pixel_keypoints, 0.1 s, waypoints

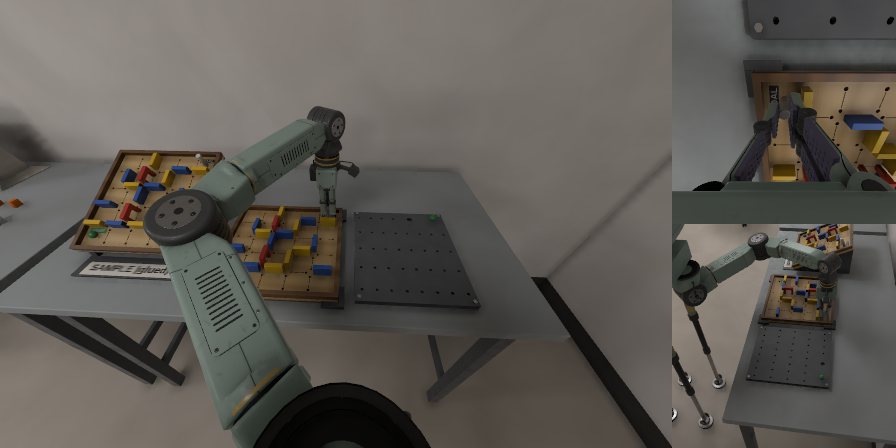R -23 -51 705, 0 74 67, -6 67 -74, 11. Base. Camera 494, 0 -74 -67

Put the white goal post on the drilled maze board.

R491422503492468507491480497 B500501500
